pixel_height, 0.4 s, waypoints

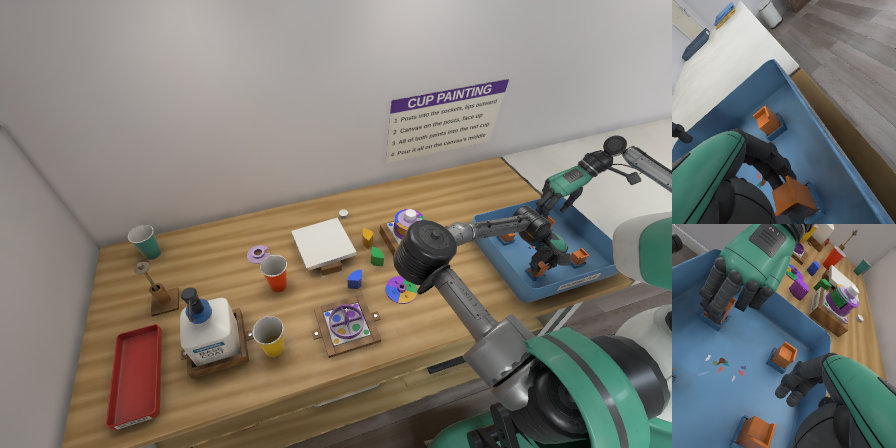R 625 757 763, 0 100 0, -97 0 -25, 50, tips 15 14 124, 24 79 125, 6 79 125, -10 40 66, -22 39 60. L 536 799 594, 0 100 1, -95 0 -31, 24, tips 15 -28 124, 24 -66 125, 6 -66 125, -10 -43 56, -22 -42 51. Base. Camera 848, -2 72 69, 100 3 0

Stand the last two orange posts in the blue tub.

R553210090500500500499t500500500i500499500m500500500r500500500l500500500 L538267037500500500486t501489497i500505499m500505498r500500500l501501501 B500500500
